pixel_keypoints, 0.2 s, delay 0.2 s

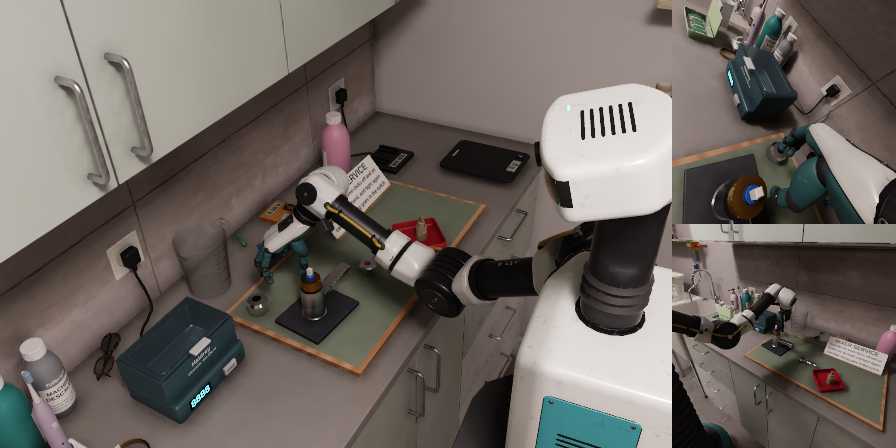R -104 104 1405, 7 81 58, -99 14 -7, 51, tips 11 16 124, 24 82 126, 6 82 125, -10 41 66, -21 39 59. Base. Camera 1022, -7 -81 -59

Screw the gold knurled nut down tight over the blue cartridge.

R466510489489575490453583490t504495500i500500500m500500500r500500500l500500499 B500500500
